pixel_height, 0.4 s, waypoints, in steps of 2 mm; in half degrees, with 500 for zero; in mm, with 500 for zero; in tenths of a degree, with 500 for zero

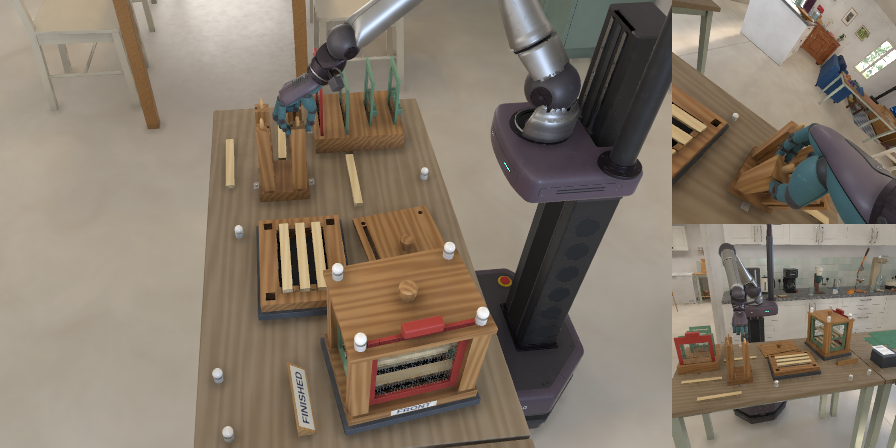R -94 879 1174, 0 100 0, -99 0 -11, 31, tips 15 21 125, 24 67 126, 7 68 126, -10 40 66, -22 39 59. Base. Camera 1915, 0 72 70, 100 0 0

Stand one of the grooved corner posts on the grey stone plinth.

R296126518500500500483t502525494i498487496m499490497r500500497l501500497
